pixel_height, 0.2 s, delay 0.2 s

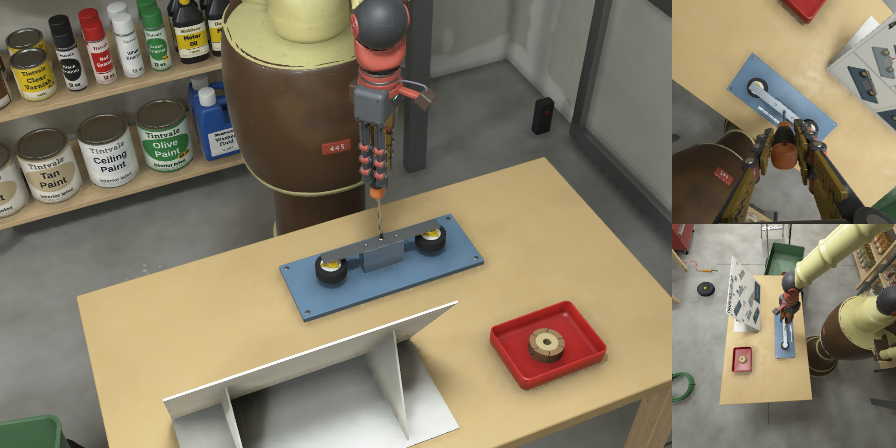R 39 920 1077, 0 100 -1, -46 0 -89, 30. Base. Camera 1166, -3 70 72, 100 4 0

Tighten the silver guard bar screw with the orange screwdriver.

R380168242499562500490 B500500500
